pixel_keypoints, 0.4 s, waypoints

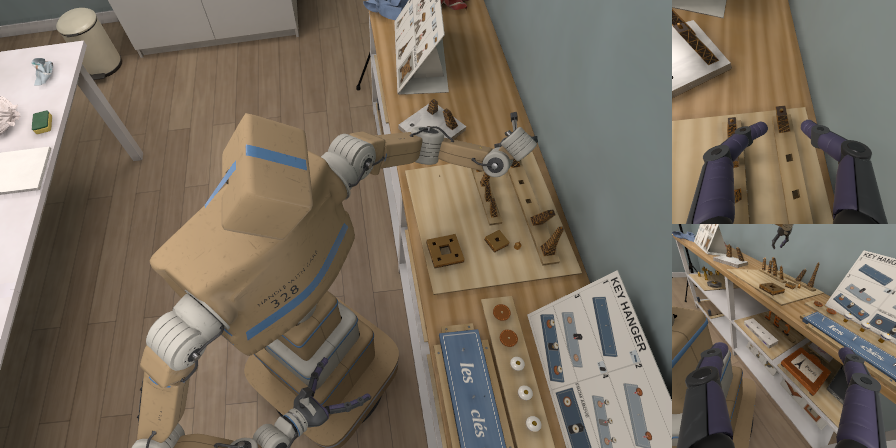R 20 393 1231, 71 -43 56, 71 44 -56, 126, tips 0 -74 146, 0 74 147. L 547 -247 1494, 30 -17 94, 94 -14 -32, 38, tips 0 28 146, 0 -27 147. Base. Camera 1381, -9 -50 -86

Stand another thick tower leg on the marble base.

R472776500 L676397571684392566665398566t500500500i500499500
